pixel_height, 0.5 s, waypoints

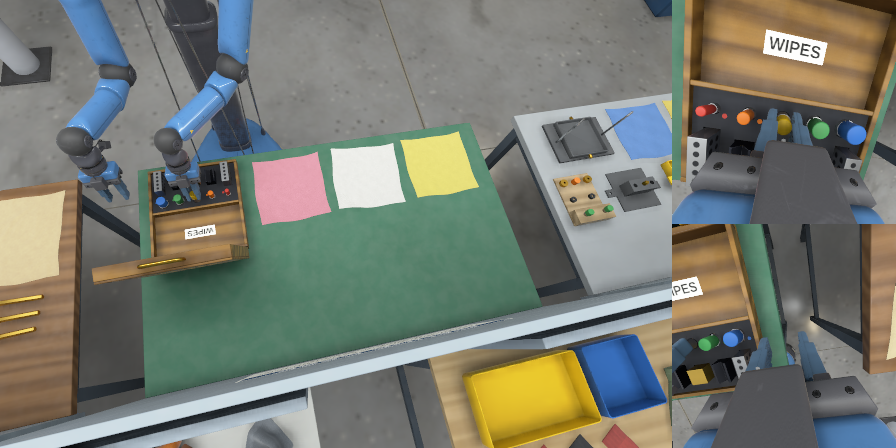R -613 1046 455, 5 97 -25, -98 0 -21, 40. L -402 1103 488, 7 94 -33, -98 0 -21, 21. Base. Camera 1166, 7 94 34, 100 -7 0

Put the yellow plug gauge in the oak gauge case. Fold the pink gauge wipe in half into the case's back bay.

R117194120 L193195059500500500479 B500500500
